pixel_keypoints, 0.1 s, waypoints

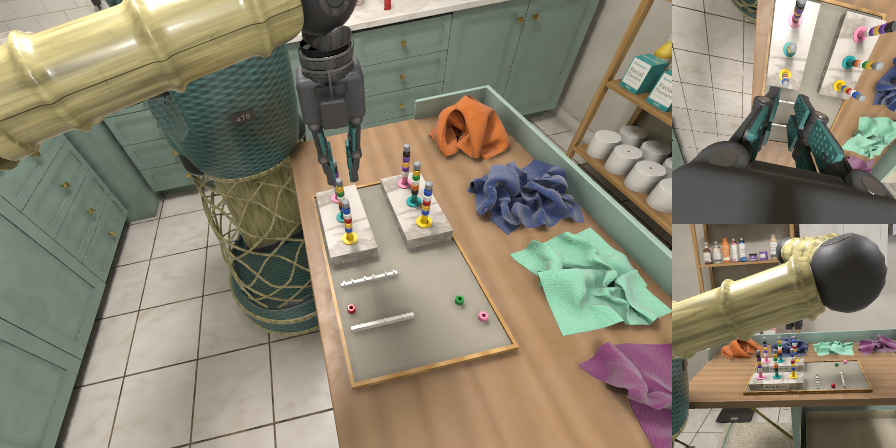R 7 -91 514, 12 66 75, 99 -14 -3, 21. Camera 1383, -11 -66 -75

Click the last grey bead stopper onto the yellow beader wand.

R491258439475389450528377448
